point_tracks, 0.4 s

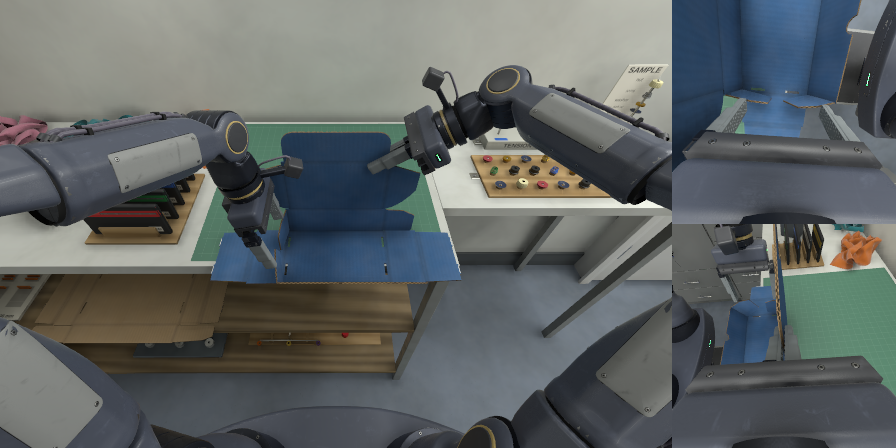R 71 -107 577, -82 36 44, 1 -77 64, 3. L -118 24 604, 21 64 74, 0 75 -66, 106. Base. Head 0 49. Camera 1378, 0 -66 -75
0: (439.1, 131.0, 0.523)
1: (374.8, 167.6, 0.569)
2: (374.0, 159.4, 0.584)
10: (245.7, 189.9, 0.515)
11: (267.8, 263.9, 0.562)
12: (276.2, 211.3, 0.645)
base: (0.000, 0.000, 0.000)
head: (-0.002, 0.854)

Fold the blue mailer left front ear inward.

0: (437.6, 133.9, 0.527)
1: (373.9, 169.8, 0.574)
2: (373.2, 162.7, 0.587)
10: (252.7, 190.2, 0.528)
11: (275.0, 254.4, 0.587)
12: (280.2, 217.4, 0.647)
